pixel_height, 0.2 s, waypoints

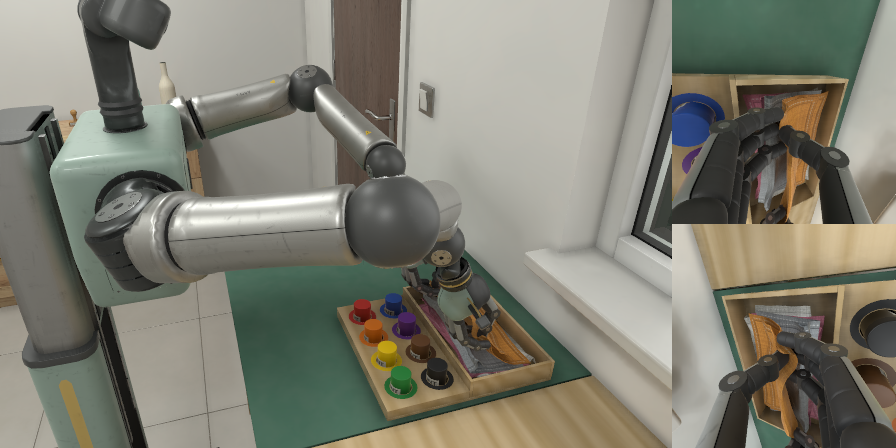R 255 637 766, 40 91 11, -88 41 -24, 0, tips 0 -3 142, 23 2 144, 0 14 148, -23 2 144. L 198 641 943, 39 91 10, 88 -41 24, 0, tips 0 3 142, 23 -10 143, 0 -13 148, -23 -2 144. Base. Camera 721, -1 46 89, 100 2 0

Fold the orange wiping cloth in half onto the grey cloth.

R481335079500500502501t500510495i500501500m500486495r500499500 L434285074500500501500t500490495i500500500m500514495r500502499 B500500500
